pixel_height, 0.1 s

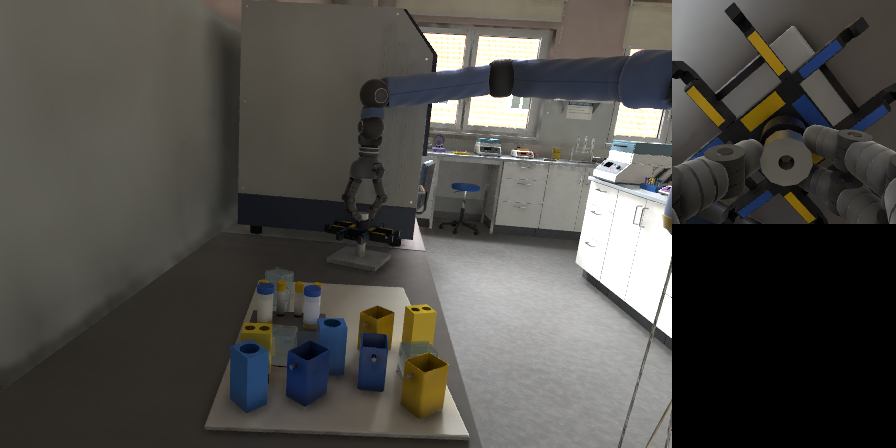R 107 308 1438, -1 100 0, -92 -1 -39, 25, tips 0 -25 176, 15 23 177, -15 21 177. Base. Camera 463, 2 24 97, 100 -7 0

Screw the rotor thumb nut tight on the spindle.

R362212156500550500485t500516494i500490497m500492497 B500500500
